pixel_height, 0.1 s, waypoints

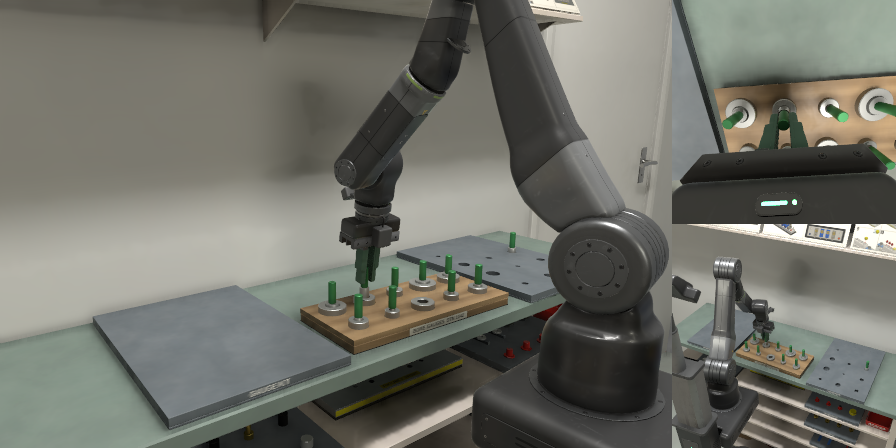R 57 338 1007, -8 99 12, 81 0 58, 14. Base. Camera 420, 0 23 97, 100 0 0

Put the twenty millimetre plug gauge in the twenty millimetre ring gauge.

R365277077500500500486 B500501500
